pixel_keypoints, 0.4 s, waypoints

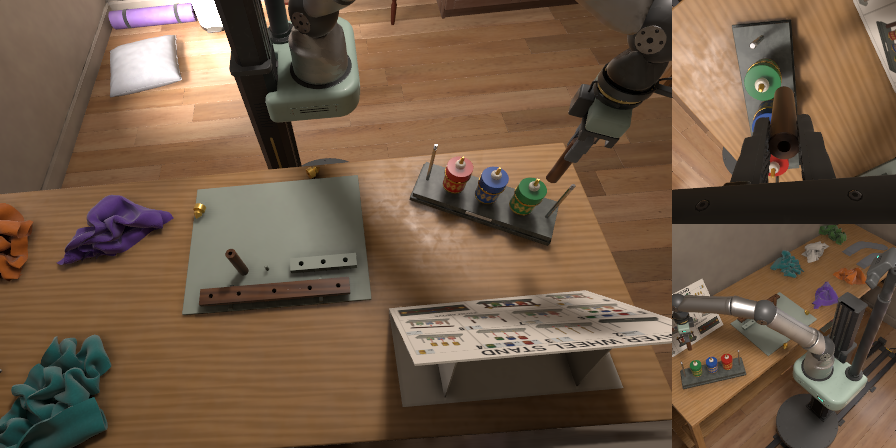R 402 -127 651, 6 47 88, -41 82 -41, 20. Base. Camera 833, -6 -47 -88

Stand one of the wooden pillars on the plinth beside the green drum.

R808312537764381528763399535 B500500500
